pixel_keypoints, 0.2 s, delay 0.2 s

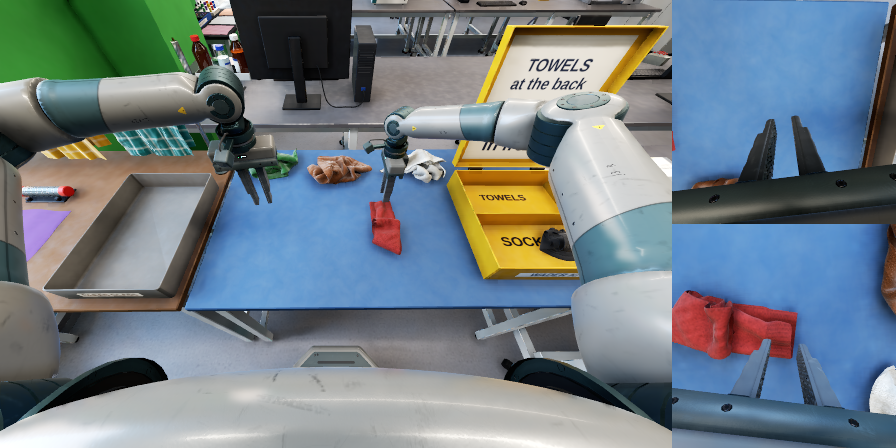R 175 -107 804, 0 64 77, -2 -76 64, 37. L -194 -68 591, 0 58 82, -99 14 -10, 22. Base. Head 0 54. Camera 654, 0 -58 -82

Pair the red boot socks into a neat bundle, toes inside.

R552424540547472536544455535 L412405500 B500500500
